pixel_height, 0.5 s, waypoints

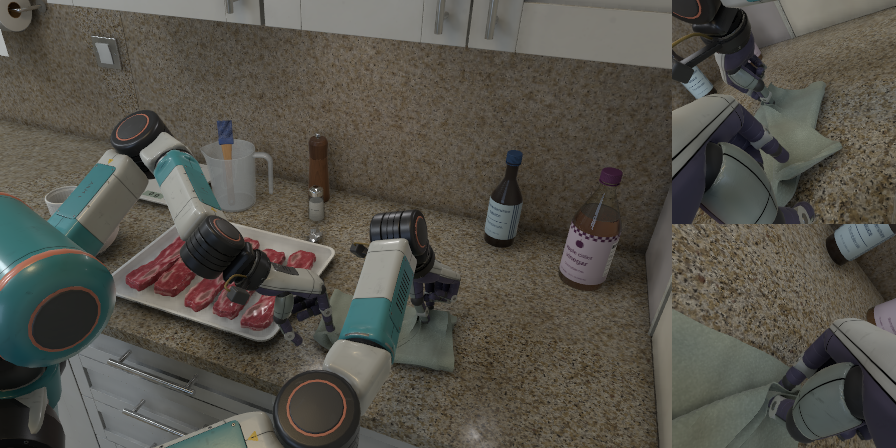R 164 664 748, 8 97 -24, 61 14 78, 0, tips 17 47 121, 17 61 122, 7 34 72, -8 28 64, -17 31 56. L -35 627 669, 23 97 -13, -91 17 -37, 22, tips 15 -19 122, 15 -76 123, 6 -37 87, -9 -32 78, -18 -32 70. Camera 698, 0 53 85, 100 0 0

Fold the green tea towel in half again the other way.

R426315034500500500501t504530480i504471488m501499498r500500498l501500501 L312330072500500500501t500500500i500500499m500500500r500500499l501499500
